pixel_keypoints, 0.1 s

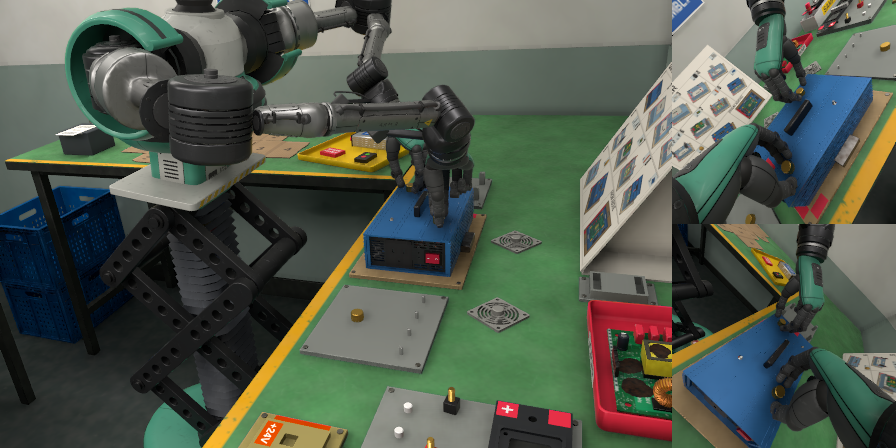R 173 -17 985, 8 91 40, 17 -41 90, 27, tips 15 26 124, 24 68 125, 7 67 125, -10 40 66, -21 39 60. L 142 -79 1135, 9 90 42, -71 -24 66, 26, tips 15 -27 124, 24 -67 125, 6 -67 125, -10 -40 66, -21 -39 59. Base. Camera 492, -8 -91 -41

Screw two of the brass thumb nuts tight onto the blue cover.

R600380500609492498595475502t500500500i500499500m500500500r500500499l501500500 L570348498563438490583438507t500500500i500500500m500500500r500500500l500500500 B500500500
